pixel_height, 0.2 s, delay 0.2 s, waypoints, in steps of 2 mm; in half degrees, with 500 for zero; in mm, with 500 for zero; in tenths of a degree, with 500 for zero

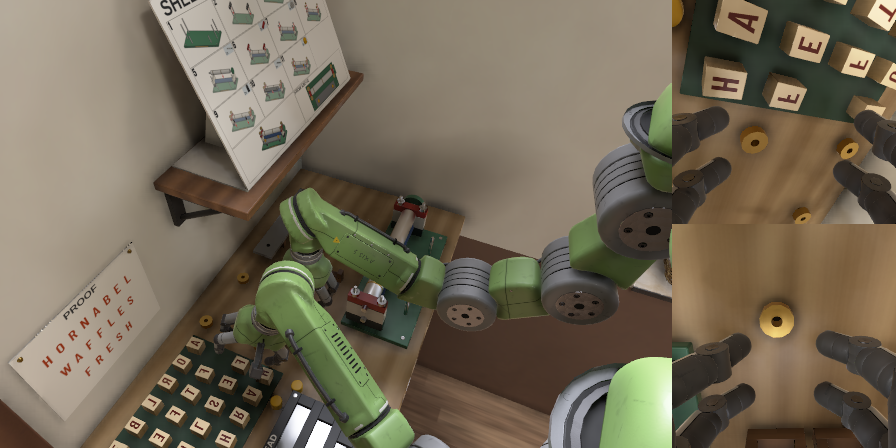R -45 801 581, -2 100 5, -94 -4 35, 39, tips 18 -27 147, 18 28 147, -18 27 147, -18 -27 147. L -145 778 454, -33 92 20, -94 -35 4, 76, tips 18 50 147, 18 -42 147, -18 -43 147, -18 41 147. Base. Camera 1678, 1 71 71, 100 -2 0

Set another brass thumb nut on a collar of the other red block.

R307299437494505498499t500500500i500500500m500501500r500499500 L226326445520459492473t500485500i500513500m500518500r500487500 B500499500
